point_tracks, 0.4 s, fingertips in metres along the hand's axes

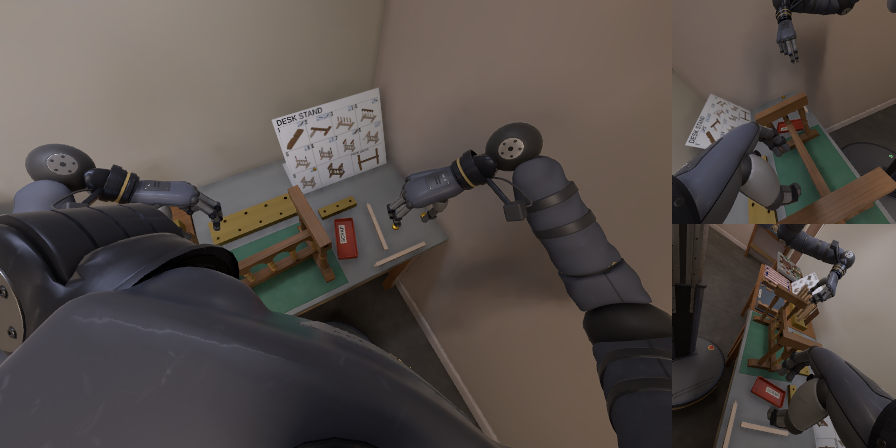R 169 -12 544, -3 47 88, -100 4 -5, 47, tips 15 16 124, 23 78 125, 6 78 125, -10 40 66, -21 39 59. L -293 11 530, 15 67 72, -89 41 -20, 48, tips 15 -15 124, 24 -77 125, 6 -78 126, -10 -40 66, -21 -39 60. Base. Head 27 62. Camera 801, 0 -47 -88
0: (431.1, 185.1, 0.438)
1: (425.6, 217.3, 0.545)
2: (396.0, 218.4, 0.542)
3 thumb: (0.015, 0.016, 0.124)
4 index: (0.023, 0.078, 0.125)
5 middle: (0.006, 0.078, 0.125)
6 ring: (-0.010, 0.040, 0.066)
7 little: (-0.021, 0.039, 0.059)
10: (163.4, 184.7, 0.443)
11: (184.1, 234.8, 0.524)
12: (215.2, 221.8, 0.537)
13 thumb: (0.015, -0.015, 0.124)
14 index: (0.024, -0.077, 0.125)
15 middle: (0.006, -0.078, 0.126)
16 ring: (-0.010, -0.040, 0.066)
17 little: (-0.021, -0.039, 0.060)
base: (0.000, 0.000, 0.000)
head: (0.477, 1.082)

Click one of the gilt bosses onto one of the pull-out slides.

0: (432.8, 185.5, 0.437)
1: (426.9, 217.6, 0.545)
2: (397.3, 218.7, 0.541)
3 thumb: (0.016, 0.015, 0.124)
5 middle: (0.005, 0.078, 0.125)
7 little: (-0.022, 0.039, 0.059)
10: (165.1, 184.6, 0.443)
11: (185.3, 234.7, 0.524)
12: (216.5, 221.8, 0.537)
14 index: (0.024, -0.078, 0.125)
16 ring: (-0.010, -0.040, 0.065)
base: (0.000, 0.000, -0.179)
